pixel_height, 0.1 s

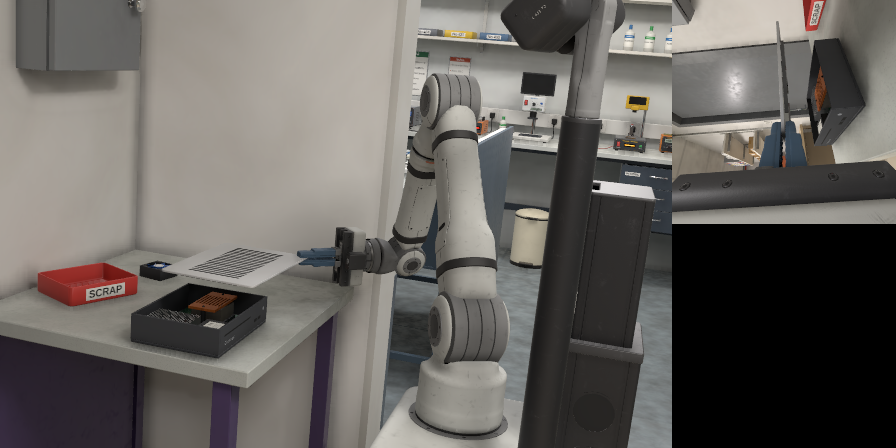R -30 413 1598, -92 0 -39, 0 100 0, 3. Camera 544, 2 21 98, 100 -8 0

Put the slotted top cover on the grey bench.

R323255130500508501497
